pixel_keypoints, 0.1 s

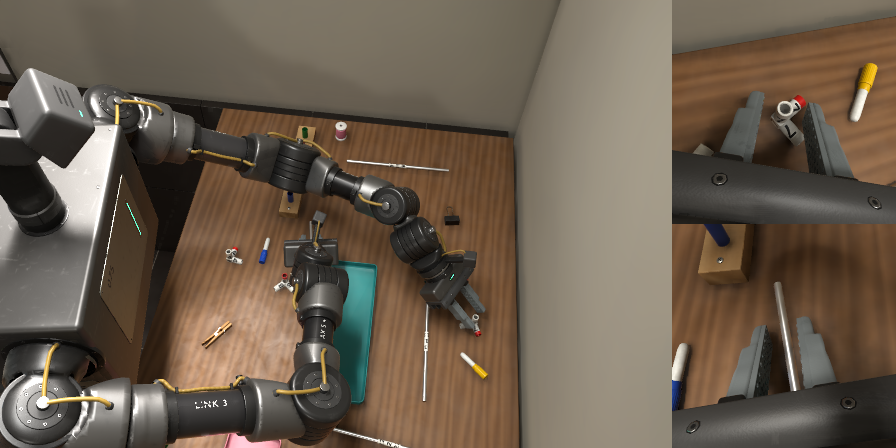R -55 36 1429, -4 -25 97, 100 -3 3, 22. L 279 185 1312, 61 74 29, -59 67 -46, 34. Base. Camera 2022, 0 -57 -82

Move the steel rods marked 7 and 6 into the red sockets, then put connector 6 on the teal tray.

R474547506465523506484522506 L603575503630652503643624503
